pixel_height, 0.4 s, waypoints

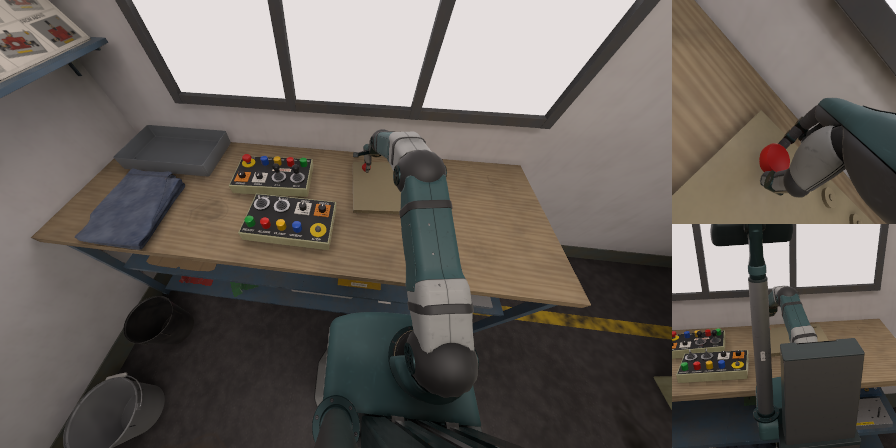R 137 675 783, 0 100 1, -4 -1 100, 22, tips 15 20 124, 15 69 125, 7 43 67. Base. Camera 747, 0 82 57, 100 0 0

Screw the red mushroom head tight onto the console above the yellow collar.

R353177093499488500485t501513497i502487497m500500497 B500500500
